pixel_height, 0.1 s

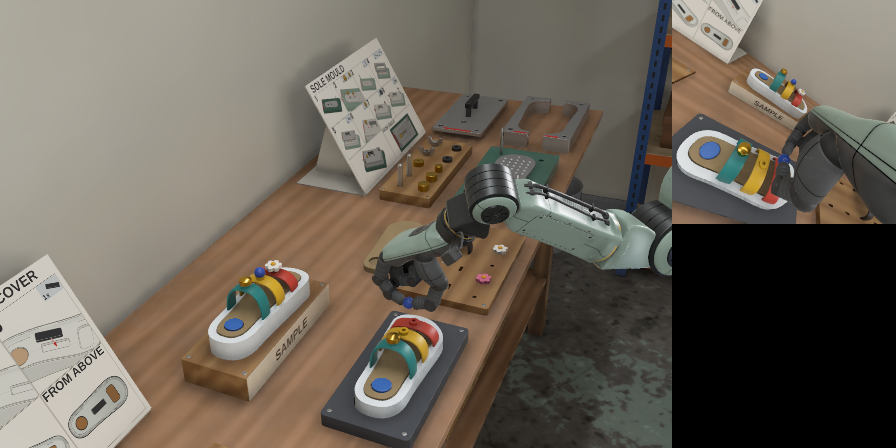R 90 748 1049, 0 100 1, -82 0 57, 5, tips 22 39 129, 25 71 131, 8 54 76, -14 51 68. Base. Camera 879, -2 49 87, 100 4 0

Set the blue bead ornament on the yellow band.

R403314122499500501495t501506498i501494497m500500500r500500500 B500500500
